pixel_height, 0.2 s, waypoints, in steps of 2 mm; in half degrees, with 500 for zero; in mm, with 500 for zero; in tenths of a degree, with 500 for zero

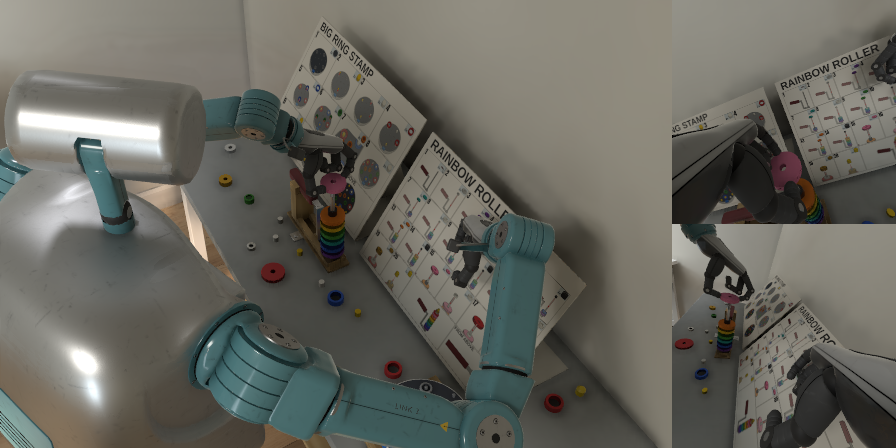R 209 973 844, -31 95 4, 11 0 99, 32, tips 16 14 109, 15 80 109, 7 44 74. L 5 968 1024, 22 95 -22, -72 0 -69, 26, tips 17 -19 106, 16 -75 107, 7 -45 63. Base. Camera 1975, 1 72 69, 100 -1 0

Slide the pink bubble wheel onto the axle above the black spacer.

R454263501500500500501t500500500i501500500m500500499 L333188502500500500485t500496499i501505499m500500500 B500500500
